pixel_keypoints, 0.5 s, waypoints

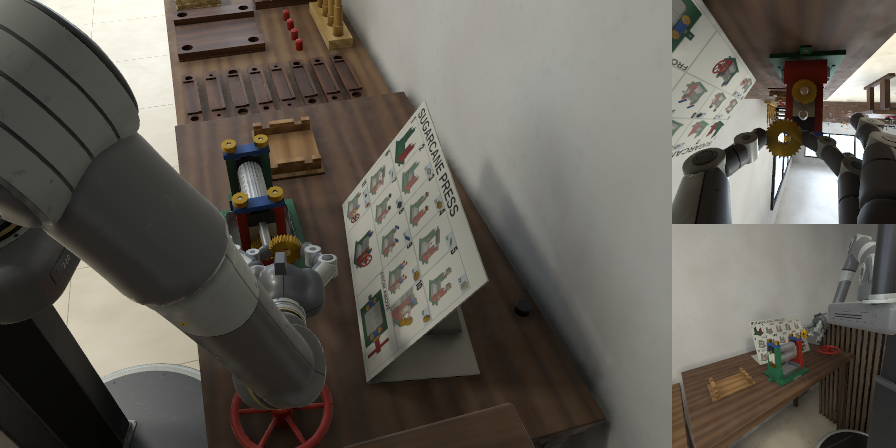R -79 47 862, -6 -41 91, -100 5 -4, 43, tips 0 -34 175, 30 95 176, 0 32 178, -30 94 176. Base. Camera 845, 0 -69 -73

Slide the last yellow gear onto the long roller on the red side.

R445619551448551541419559535t500521493i500500500m500467488r500500500 B500500500
